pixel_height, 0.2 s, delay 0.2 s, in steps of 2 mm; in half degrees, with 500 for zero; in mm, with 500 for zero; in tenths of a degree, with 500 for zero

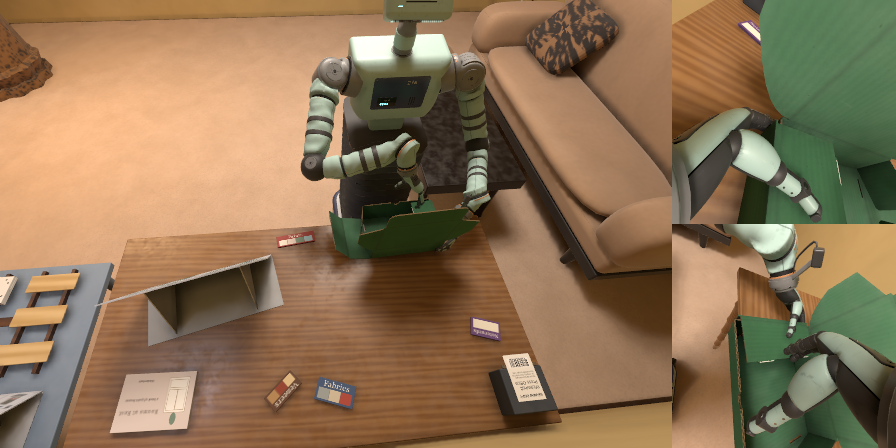R 266 856 674, -19 97 13, 74 23 -64, 81, tips 13 -10 103, 18 89 104, 3 89 105. L 368 942 561, -95 29 -14, -28 -50 82, 81, tips 12 16 99, 18 -89 104, 3 -90 105. Base. Camera 1769, 1 84 54, 100 -2 0

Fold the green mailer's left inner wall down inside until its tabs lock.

R416196457502466503500t501500500i500500500m500500500 L434235413500500500500t498498500i500500500m500500500 B500500500
